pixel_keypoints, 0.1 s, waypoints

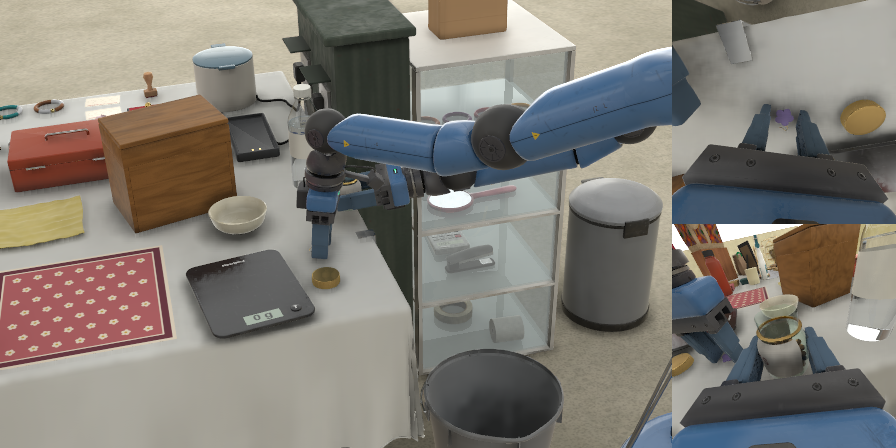R 10 -55 1805, -98 20 5, -6 -49 87, 57. L -26 37 1720, -5 86 51, -11 50 -86, 38. Camera 899, -5 -87 -50

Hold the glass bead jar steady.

R567436500505466504503443496 L488441500483540502487518498
